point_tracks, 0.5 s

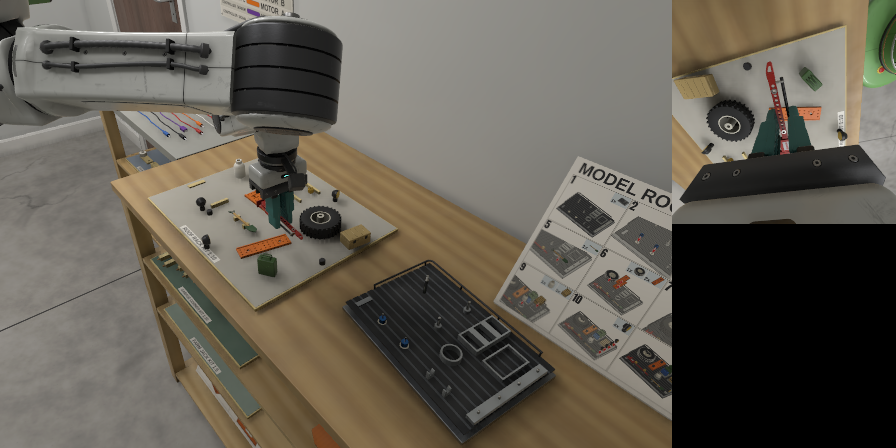R -107 -12 908, -3 80 60, -80 35 -50, 16. Base. Camera 649, 3 -80 -60
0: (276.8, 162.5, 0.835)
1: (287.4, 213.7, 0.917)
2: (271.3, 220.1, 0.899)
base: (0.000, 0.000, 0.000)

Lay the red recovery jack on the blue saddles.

0: (340.1, 199.1, 0.744)
1: (344.0, 253.6, 0.823)
2: (330.9, 259.4, 0.810)
